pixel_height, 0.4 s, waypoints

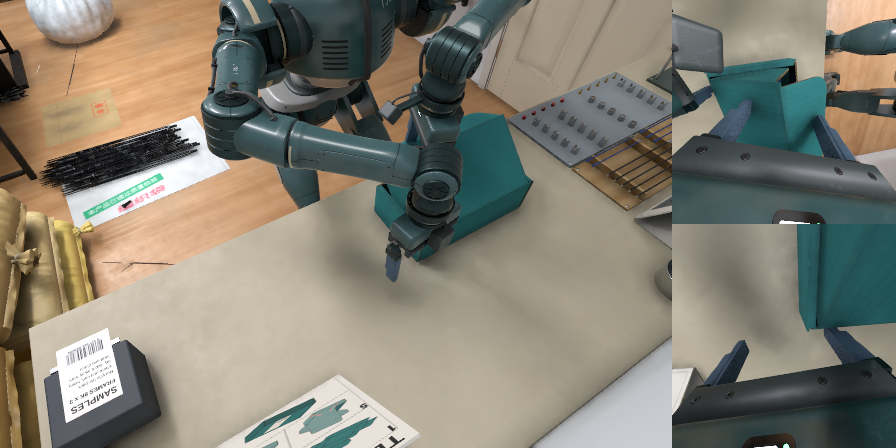R 133 595 381, 0 100 0, 79 0 62, 105. L 144 504 538, -6 99 11, -17 -12 98, 87. Base. Camera 666, -1 80 61, 100 1 0

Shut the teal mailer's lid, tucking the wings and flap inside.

R415255071500500500500 L417159153482501490487 B500500500
